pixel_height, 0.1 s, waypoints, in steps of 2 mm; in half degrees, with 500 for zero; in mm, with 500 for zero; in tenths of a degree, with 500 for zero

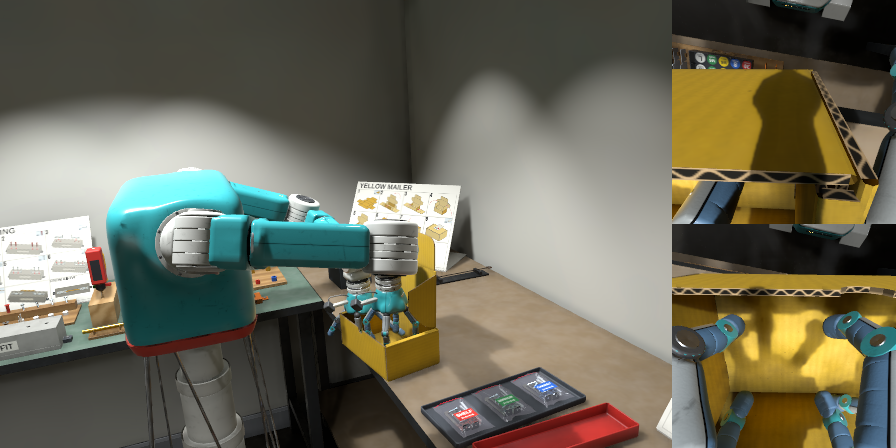R 82 584 1121, 0 100 -1, 30 1 95, 80, tips 0 -47 123, 46 0 123, 0 47 123, -46 0 123. L 20 632 1229, 3 100 -4, -95 4 32, 126, tips 0 90 113, -6 0 111, 0 -100 105, -94 0 110. Base. Camera 1461, -2 26 97, 100 8 0

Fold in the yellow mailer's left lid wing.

R394356414500500500499t500500500i500500500m500500501r499500500 L362341406499500500500t500500500i496500498m500500500r500500500 B500500499
